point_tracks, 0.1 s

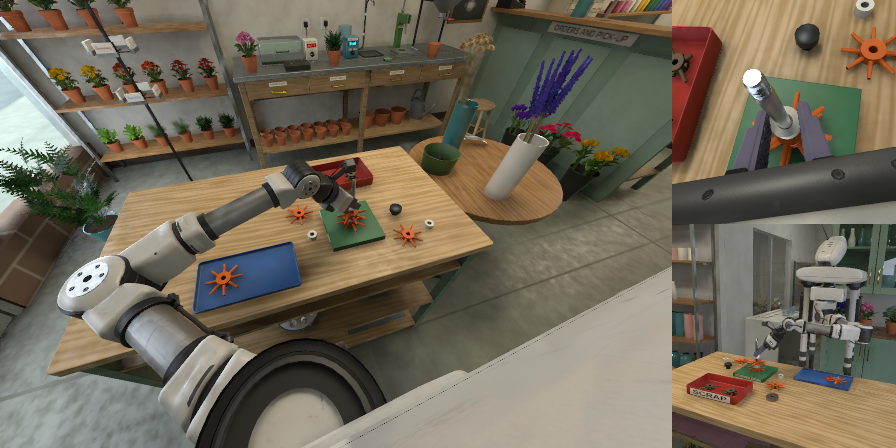R 49 -64 664, 55 14 82, 63 58 -52, 27. Base. Camera 562, 0 -66 -75
0: (328.3, 190.9, 0.565)
1: (346.3, 197.2, 0.676)
2: (356.9, 205.5, 0.652)
base: (0.000, 0.000, 0.000)

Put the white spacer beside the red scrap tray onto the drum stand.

0: (328.5, 196.3, 0.578)
1: (349.0, 203.8, 0.683)
2: (353.5, 207.4, 0.672)
